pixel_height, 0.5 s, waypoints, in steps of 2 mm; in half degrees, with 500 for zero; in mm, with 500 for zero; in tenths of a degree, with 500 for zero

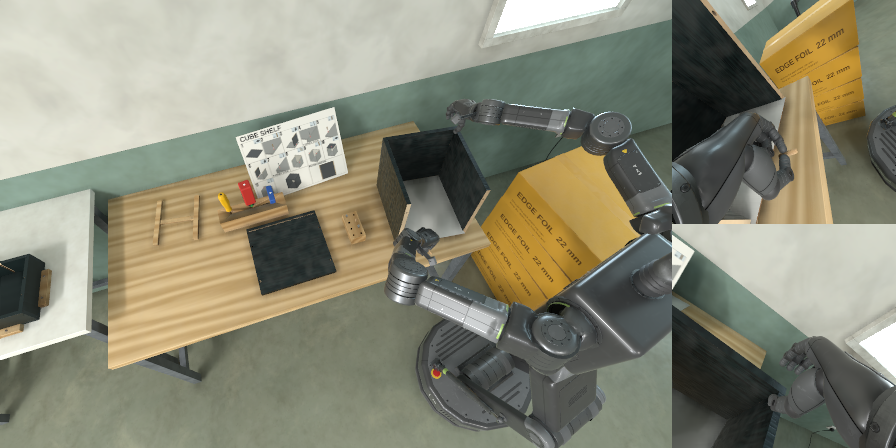R 418 938 988, -4 98 20, -26 -21 94, 47, tips 15 16 125, 21 78 125, 4 78 125, -12 78 121, -28 80 109. L 336 1228 612, 14 99 2, -77 12 -63, 0, tips 17 -36 106, 19 -53 108, 7 -44 67, -10 -42 60, -22 -40 54. Base. Camera 2033, -1 86 51, 100 2 0

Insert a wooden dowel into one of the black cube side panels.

R452124543500500500501t500500500i500500500m500500500r500499500l500500500 L434246405530533507500t500499499i500502499m500500500r500500500l500500500 B500500500
